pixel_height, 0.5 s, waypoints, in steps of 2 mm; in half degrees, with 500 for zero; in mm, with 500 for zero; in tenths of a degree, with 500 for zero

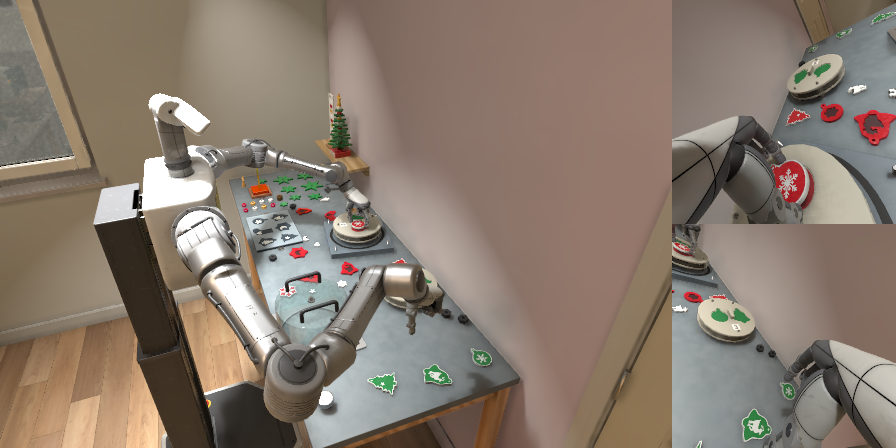R 200 813 833, 0 100 0, 71 0 71, 52, tips 11 4 134, 17 98 136, 7 47 80, -11 43 71. L 64 933 1530, 0 100 0, -85 0 52, 36, tips 12 -13 134, 16 -84 136, 7 -47 72, -11 -45 64. Base. Camera 1845, -2 52 85, 100 3 0

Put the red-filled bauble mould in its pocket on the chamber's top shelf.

R420318516500500500499t499500500i500500500m500500500r500500500 L358223451500500500501t500501501i500499500m500500500r500500500 B500500500
